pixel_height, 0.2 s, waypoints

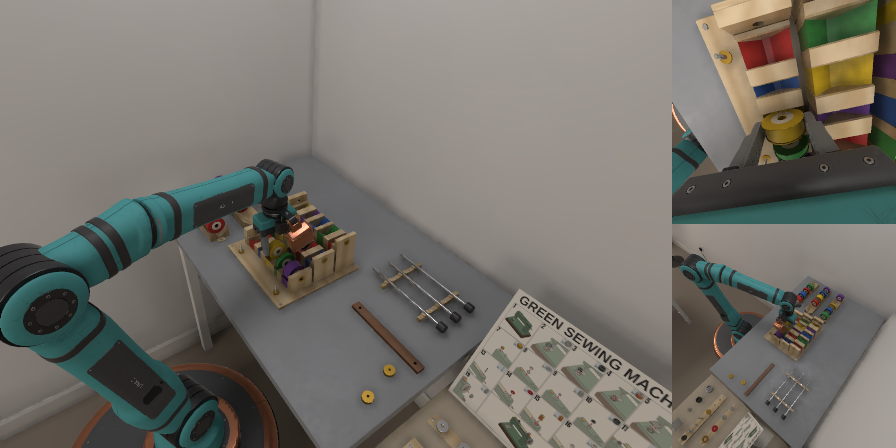R -124 740 850, 0 100 0, 79 0 61, 55. Camera 811, 4 61 79, 100 -6 0

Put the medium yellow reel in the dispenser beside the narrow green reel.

R276249060500500500490
